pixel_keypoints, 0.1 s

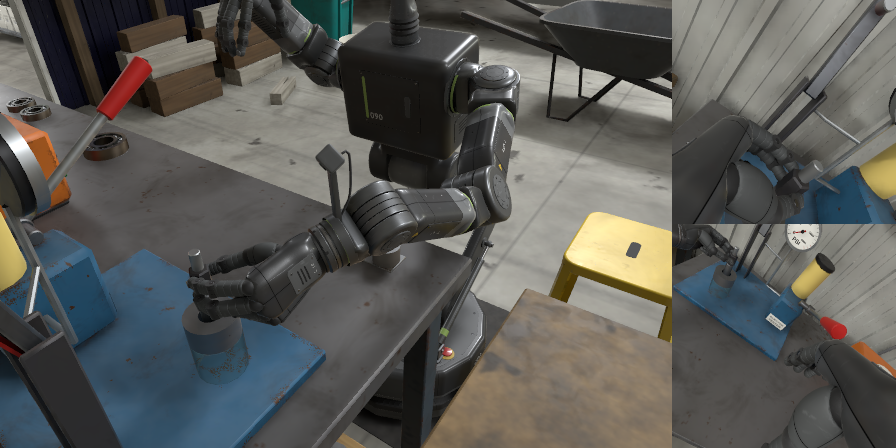R -127 -318 885, 5 82 57, -60 48 -63, 96, tips 15 -12 123, 21 106 124, 4 106 125, -13 107 122, -28 104 102. L -154 69 601, -93 13 35, 21 -60 77, 17, tips 15 -24 125, 24 -56 125, 6 -57 126, -10 -43 56, -22 -42 51. Camera 566, -5 -82 -57

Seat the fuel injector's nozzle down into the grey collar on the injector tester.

R416124500448212500402237500 L461578505373582495365602514t503479495i497509497m499509496r500501500l500500500
